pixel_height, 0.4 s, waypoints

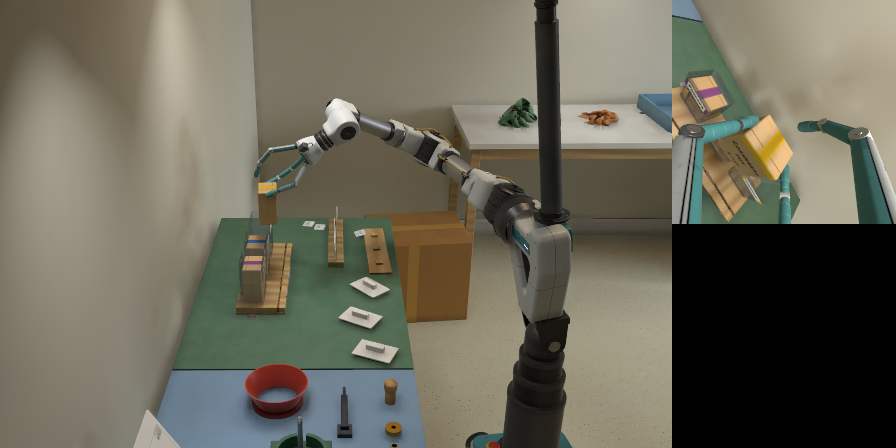R -217 834 2049, -82 57 -7, -36 -42 83, 75, tips 0 -48 199, 26 15 198, -46 28 200. Base. Camera 1156, 0 43 90, 100 0 0

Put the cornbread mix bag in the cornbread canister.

R254169315500509501485t500511498i500499499m513487499 B500500500
